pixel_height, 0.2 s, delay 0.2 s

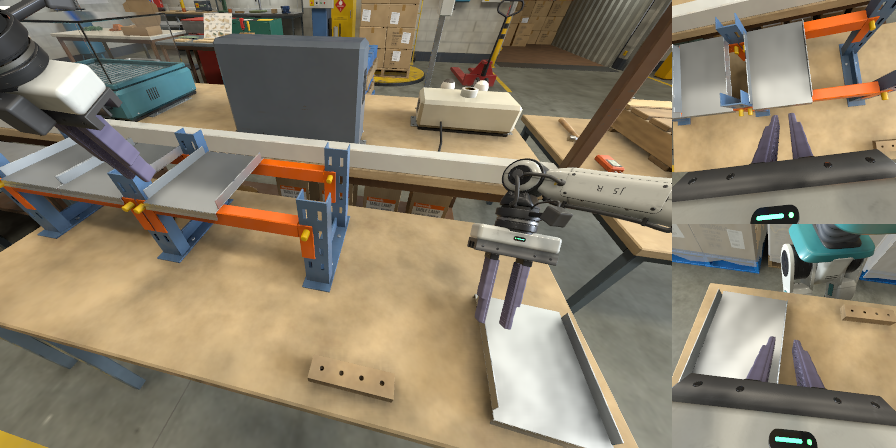R 292 444 221, -18 77 -61, -96 -1 27, 32. L -319 212 352, 1 93 38, 98 7 -18, 18. Base. Head -7 43. Camera 520, 0 68 73, 100 0 0

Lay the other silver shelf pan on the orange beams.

R493317072499498499500 L108176317495503497500 B500500500
